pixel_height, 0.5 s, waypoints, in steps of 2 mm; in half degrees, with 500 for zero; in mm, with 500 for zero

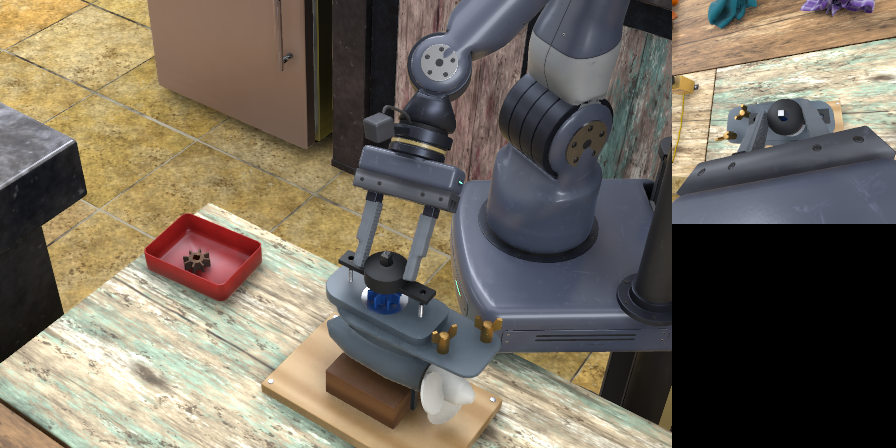R 55 755 813, -27 74 -62, -91 2 42, 48. Camera 1790, 0 65 76, 100 0 0

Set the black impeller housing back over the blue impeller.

R385283501502500499490
